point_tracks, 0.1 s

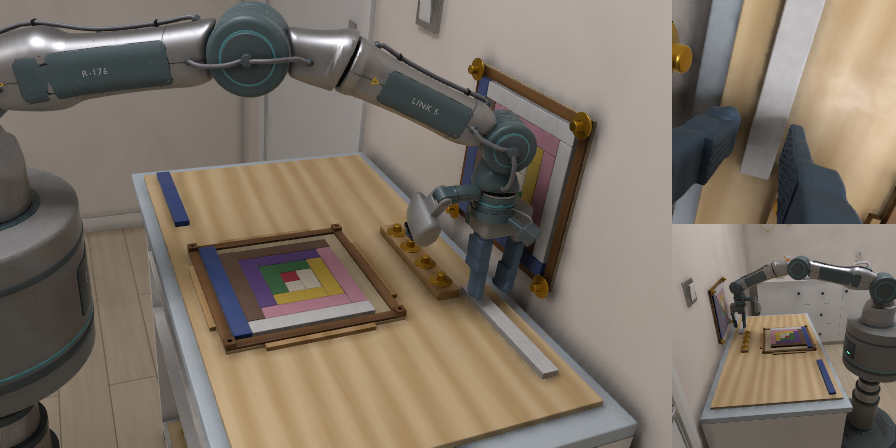R 227 102 1071, -5 89 46, -93 13 -35, 34. Base. Camera 1446, 6 -87 -49
0: (489.5, 220.3, 1.016)
1: (492.2, 284.7, 1.080)
2: (463.1, 290.2, 1.062)
base: (0.000, 0.000, 0.000)

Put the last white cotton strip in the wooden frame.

0: (489.3, 221.4, 1.017)
1: (492.0, 285.6, 1.081)
2: (462.9, 291.1, 1.062)
